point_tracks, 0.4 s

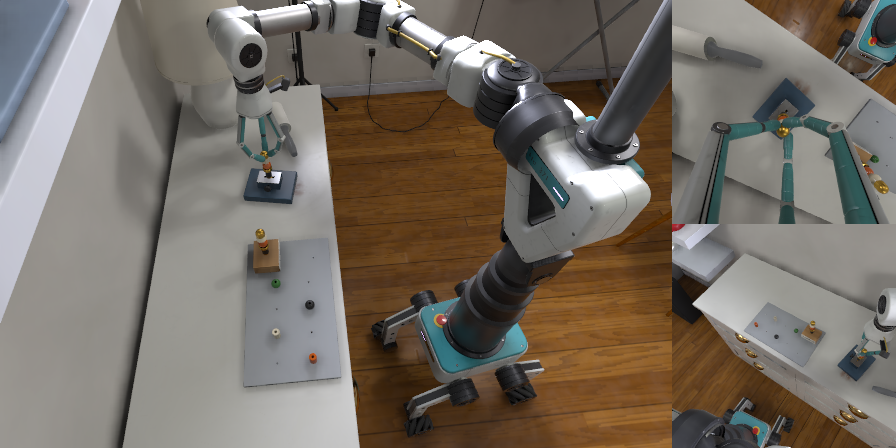R -175 -174 1029, 1 56 83, 10 82 -56, 11, tips 0 -12 197, 9 -2 198, -7 12 199. Camera 1689, -1 -56 -83
0: (256.1, 115.3, 0.930)
1: (264.3, 148.3, 1.038)
2: (264.4, 157.5, 1.021)
3: (0.000, -0.012, 0.197)
4: (0.009, -0.002, 0.198)
5: (-0.007, 0.012, 0.199)

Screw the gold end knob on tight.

0: (254.7, 114.9, 0.929)
1: (264.5, 146.3, 1.040)
2: (261.4, 158.9, 1.016)
3: (0.001, 0.005, 0.191)
4: (-0.022, 0.006, 0.186)
5: (0.009, -0.024, 0.184)
